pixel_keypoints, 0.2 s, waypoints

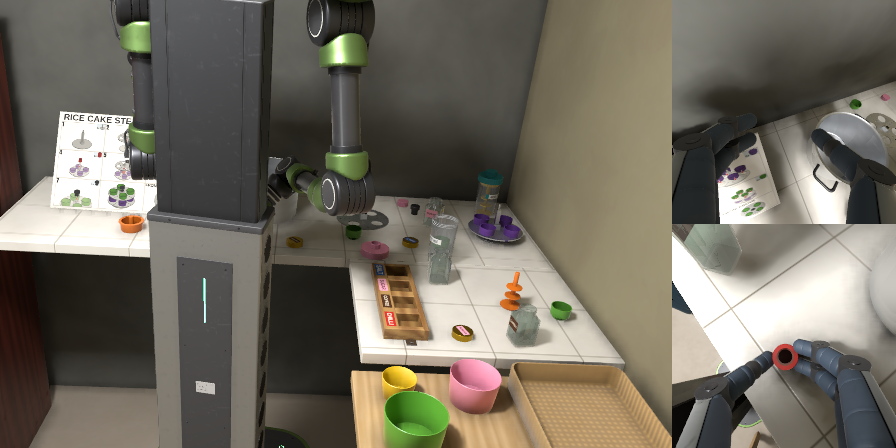R -266 26 1784, -50 63 59, 51 -34 79, 19, tips 0 -18 145, 12 18 146, -12 17 146. L -400 -376 1877, 25 32 91, 92 23 -33, 60, tips 0 39 145, 12 -38 147, -12 -38 146. Base. Camera 1708, 8 -91 -41

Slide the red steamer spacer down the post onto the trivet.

R430457495409501500415496493t500507498i500494498m500494498 L349281500379316499355310501t500500500i500500500m500500500 B500500500
